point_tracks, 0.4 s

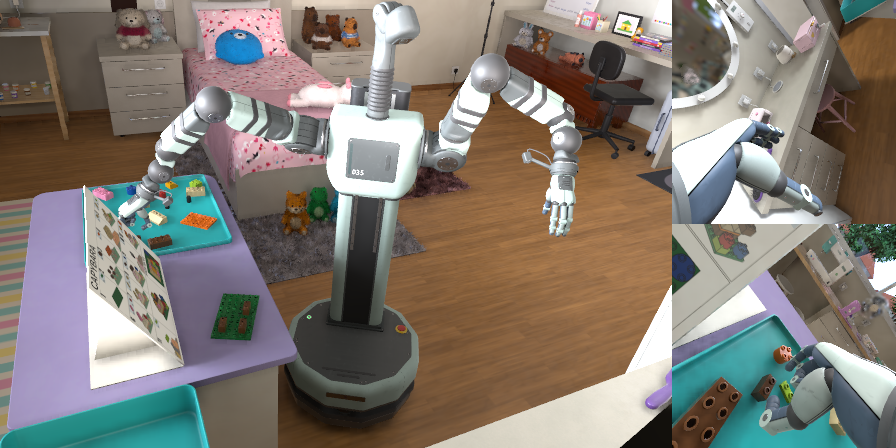R -591 23 1518, -7 84 53, -89 19 -41, 25, tips 13 14 91, 14 65 91, 5 36 62, -8 34 55. L 533 -7 1291, -6 84 53, 12 -52 84, 81, tips 13 10 103, 18 -89 104, 3 -90 105, -11 -90 102. Base. Camera 1688, 6 -84 -53
0: (127.6, 195.1, 1.454)
1: (141.4, 229.3, 1.527)
2: (125.5, 232.3, 1.509)
3: (0.013, 0.014, 0.091)
4: (0.014, 0.065, 0.091)
5: (0.005, 0.036, 0.062)
6: (-0.008, 0.034, 0.055)
10: (563.2, 177.2, 1.227)
11: (544.4, 209.9, 1.333)
12: (553.6, 230.9, 1.249)
13: (0.013, 0.010, 0.103)
14: (0.018, -0.089, 0.104)
15: (0.003, -0.090, 0.105)
16: (-0.011, -0.090, 0.102)
base: (0.000, 0.000, 0.000)

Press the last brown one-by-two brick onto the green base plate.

0: (127.7, 196.3, 1.456)
1: (141.5, 230.4, 1.529)
2: (125.6, 233.4, 1.511)
3: (0.013, 0.013, 0.091)
6: (-0.008, 0.034, 0.054)
10: (563.3, 177.2, 1.227)
11: (544.3, 209.9, 1.333)
12: (553.5, 230.9, 1.249)
